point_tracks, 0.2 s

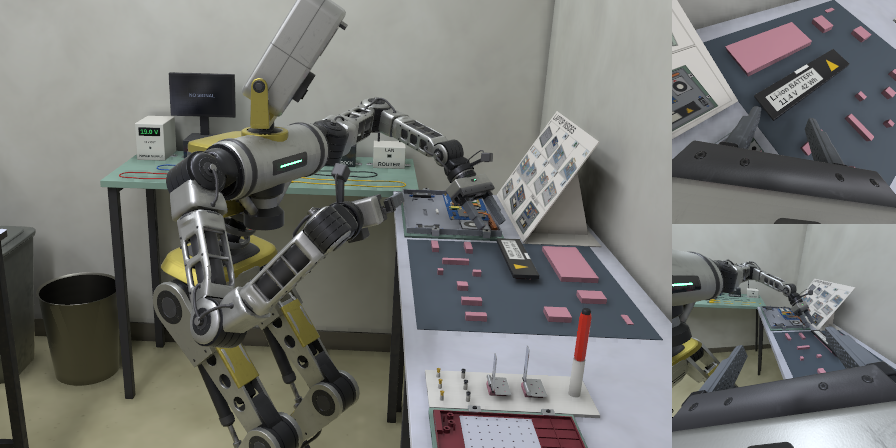R 64 -35 1371, 37 -21 90, 88 -22 -42, 110. L 375 -6 1756, 44 83 -34, -79 18 -59, 63. Base. Camera 1415, 2 -95 -32
0: (346.1, 217.6, 1.262)
1: (338.6, 212.4, 1.398)
2: (400.3, 196.7, 1.344)
10: (464.5, 180.3, 1.796)
11: (477.7, 223.4, 1.732)
12: (500.3, 217.4, 1.780)
base: (0.000, 0.000, 0.000)

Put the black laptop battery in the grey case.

10: (474.2, 182.6, 1.779)
11: (481.4, 226.2, 1.712)
12: (508.3, 221.6, 1.750)
